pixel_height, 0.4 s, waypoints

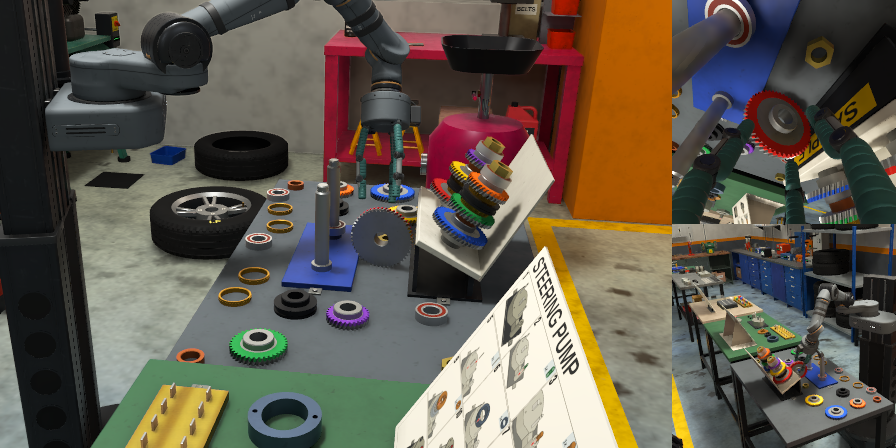R 107 490 1377, -1 87 -49, 49 44 76, 69. Base. Camera 583, 1 38 93, 100 -2 0

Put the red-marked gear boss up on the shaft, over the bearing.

R386222031462491517500 B500500500
